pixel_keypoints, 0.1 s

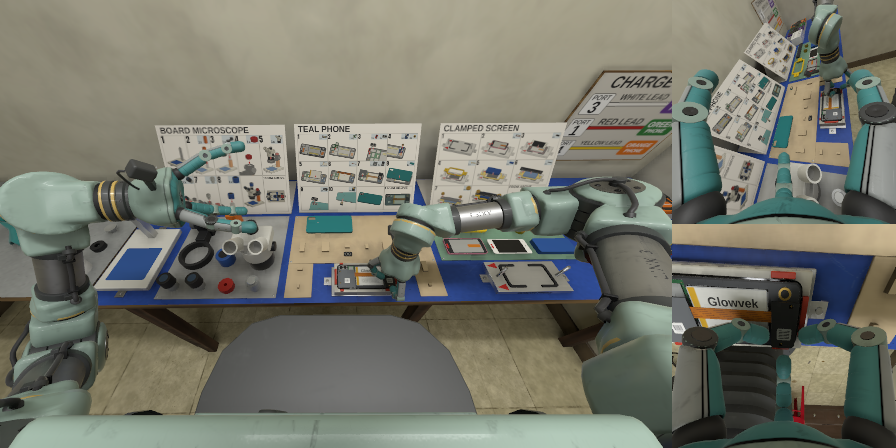R 148 157 607, -1 65 76, 89 35 -28, 34, tips 0 -26 133, 22 13 133, -21 12 132. L -169 -51 400, 90 -10 43, 38 68 -63, 142, tips 0 82 147, 71 -41 147, -71 -41 147. Base. Head 0 49. Camera 599, 0 -66 -75

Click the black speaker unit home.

R565544478544573483566588479t500501500i500500500m499500500 L323462500411502500401420500 B500500500 E499499
